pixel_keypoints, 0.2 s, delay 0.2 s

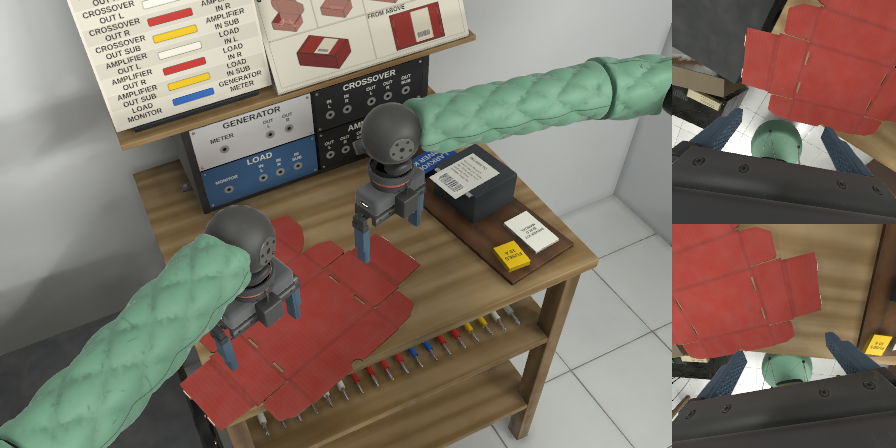R 89 19 1098, 4 72 69, 73 -49 47, 110. L -107 162 969, 5 68 73, 71 -54 45, 110. Base. Camera 968, -6 -69 -73

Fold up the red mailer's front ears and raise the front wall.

R547441490520553494574489493 L415590501459626501393706501 B500500500
